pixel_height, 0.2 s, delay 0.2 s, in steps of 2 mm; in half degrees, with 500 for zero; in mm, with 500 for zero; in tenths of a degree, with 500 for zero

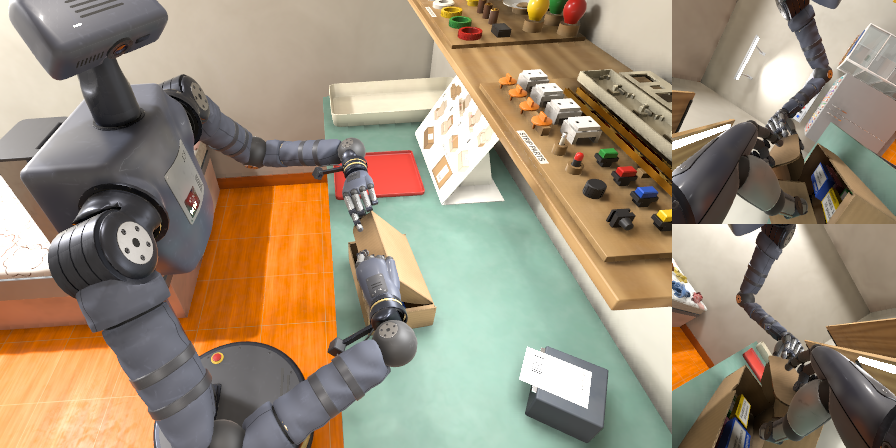R 51 669 566, 16 69 71, -34 -64 70, 55, tips 16 -1 124, 15 95 125, 6 44 74, -10 41 66, -21 39 60. L 36 666 716, 28 69 -67, 20 64 74, 55, tips 16 0 125, 15 -95 125, 6 -45 76, -10 -40 66, -21 -39 59. Base. Camera 1664, -3 68 74, 100 4 0

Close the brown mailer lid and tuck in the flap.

R370276495486505493498t499502500i500499500m500500501r500500500l500500500 L359226495516495495501t499501500i500500500m501502500r500499501l500500500 B500500500
